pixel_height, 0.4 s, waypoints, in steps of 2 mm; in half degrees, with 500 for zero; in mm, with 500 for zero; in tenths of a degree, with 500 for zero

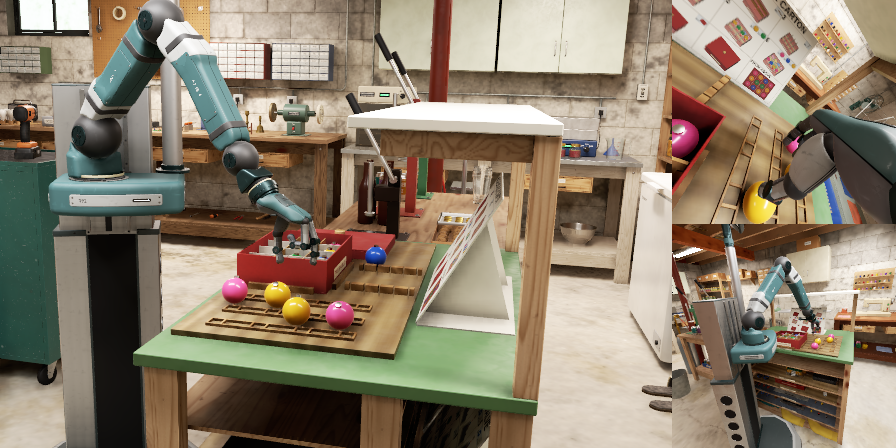R -72 354 1357, 8 99 -8, 86 -11 -49, 44, tips 16 7 124, 15 87 125, 6 43 74. Base. Camera 1308, 1 20 98, 100 -3 0

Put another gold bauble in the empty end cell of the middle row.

R295289460495513497501t500500499i500501500m499500500 B500500500
